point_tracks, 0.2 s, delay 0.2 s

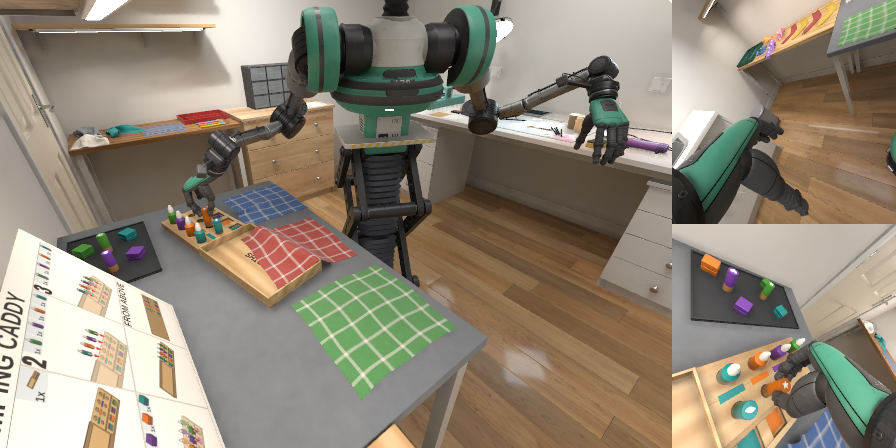R -386 -37 912, 4 82 57, -99 -4 13, 14, tips 15 30 124, 23 58 125, 6 60 125, -10 43 56, -22 42 51. L 692 -197 856, 2 85 52, 17 -52 84, 96, tips 15 12 123, 21 -106 124, 4 -106 125, -13 -107 122, -28 -104 102. Base. Camera 512, -2 -85 -52
0: (191.0, 172.8, 0.844)
1: (208.8, 210.5, 0.910)
2: (198.0, 210.1, 0.914)
3: (0.015, 0.030, 0.124)
4: (0.023, 0.058, 0.125)
5: (0.006, 0.060, 0.125)
6: (-0.010, 0.043, 0.056)
7: (-0.022, 0.042, 0.051)
10: (605.9, 105.5, 0.793)
11: (576.6, 144.8, 0.905)
12: (598.3, 158.5, 0.807)
13: (0.015, 0.012, 0.123)
14: (0.021, -0.106, 0.124)
15: (0.004, -0.106, 0.125)
16: (-0.013, -0.107, 0.122)
17: (-0.028, -0.104, 0.102)
base: (0.000, 0.000, 0.000)

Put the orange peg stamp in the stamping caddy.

0: (191.4, 174.0, 0.846)
1: (206.9, 211.4, 0.913)
2: (200.4, 211.2, 0.916)
3: (0.016, 0.047, 0.119)
4: (0.022, 0.051, 0.122)
5: (0.006, 0.050, 0.120)
7: (-0.021, 0.041, 0.052)
10: (605.9, 105.5, 0.793)
11: (576.6, 144.9, 0.905)
12: (598.3, 158.6, 0.807)
